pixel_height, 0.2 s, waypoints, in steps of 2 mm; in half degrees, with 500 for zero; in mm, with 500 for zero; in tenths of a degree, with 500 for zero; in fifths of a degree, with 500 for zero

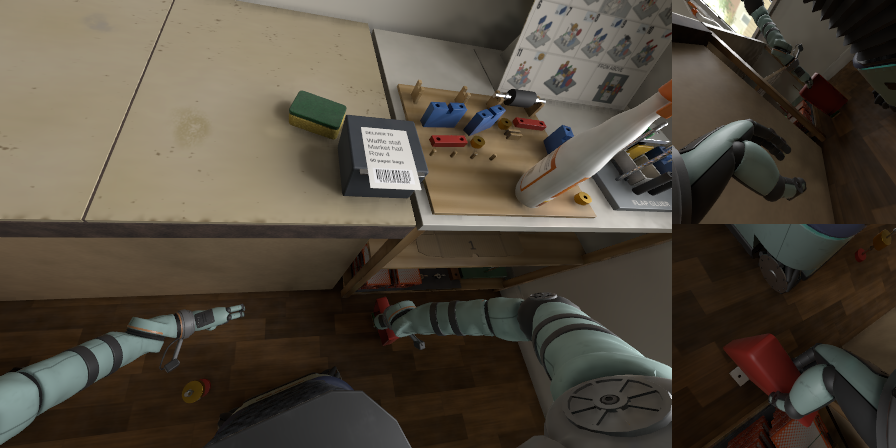R 328 818 102, 62 73 30, -73 67 -14, 2, tips 12 29 103, 18 44 104, 3 43 102. L -147 778 88, 34 93 15, -84 37 -39, 35, tips 12 -15 104, 18 -63 105, 4 -63 105. Base. Head -22 36. Camera 1057, 16 88 46, 98 -18 0

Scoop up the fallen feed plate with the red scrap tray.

R386316120500512501498t504528486i499492497m502491495 L232316139500500500501t500500500i499500500m500500500 B500500500 E501500
